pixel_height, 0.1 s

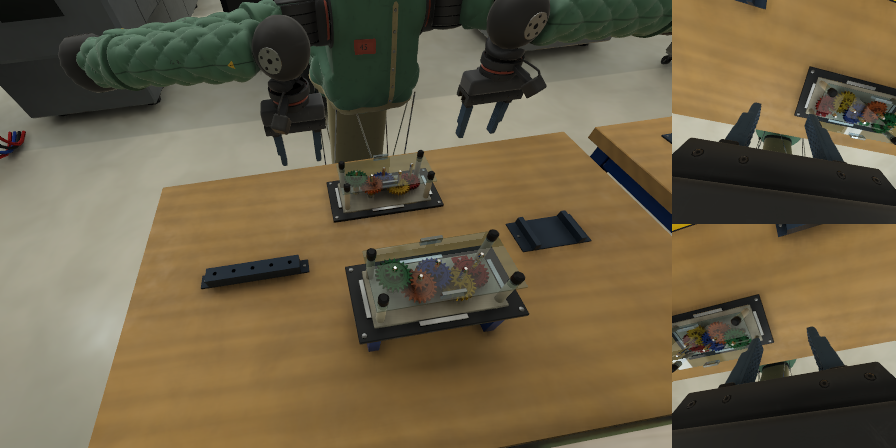R -94 406 496, 0 100 0, -99 0 -15, 60. L 283 404 561, 0 100 0, -99 0 -15, 60. Camera 587, -4 79 61, 100 5 0

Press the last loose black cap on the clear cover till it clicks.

done
